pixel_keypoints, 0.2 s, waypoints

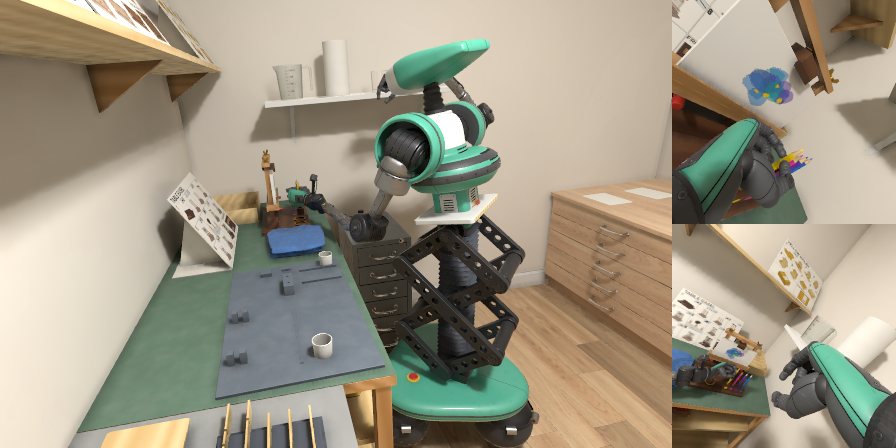R 188 -502 1543, -43 82 38, -89 -46 -1, 9, tips 15 29 125, 15 64 126, 7 43 74, -10 40 66, -22 39 60. L -168 -158 1700, -1 -38 93, 100 -8 -2, 0, tips 17 -35 106, 19 -55 108, 6 -43 67, -10 -41 59, -21 -39 54. Base. Camera 1315, -8 -94 -34

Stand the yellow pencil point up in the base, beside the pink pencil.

R560268500t500500500i500499499m500501500r500500500l500499500 L459460501463447501459447501t500498499i500503498m500500500r500500500l500500500 B500500500
